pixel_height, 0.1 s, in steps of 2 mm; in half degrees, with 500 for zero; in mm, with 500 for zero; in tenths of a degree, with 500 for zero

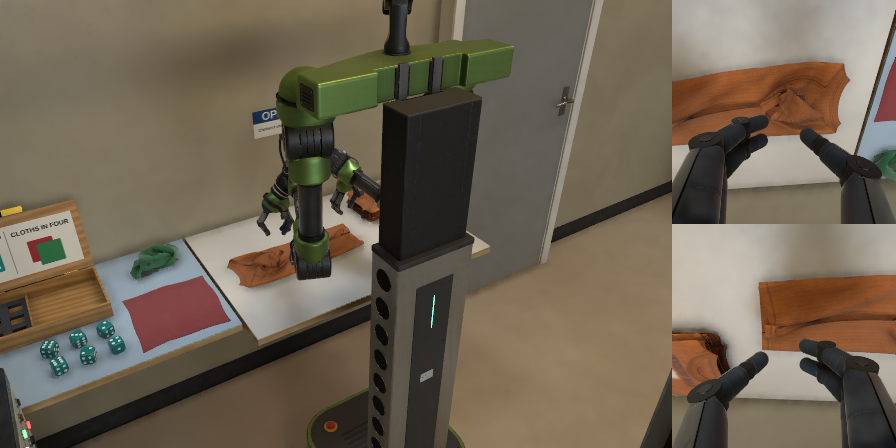R 21 1028 1813, -11 98 18, -77 3 -63, 33, tips 0 -26 146, 12 25 147, -12 24 147. L -212 1018 1641, -8 99 12, -93 -3 -36, 34, tips 0 26 146, 12 -25 147, -12 -25 147. Base. Camera 1981, -1 52 85, 100 1 0

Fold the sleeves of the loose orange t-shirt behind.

R343206475500498500501t500499500i500500500m500500500 L274230481500502500501t500500500i500499500m500499500 B500500500
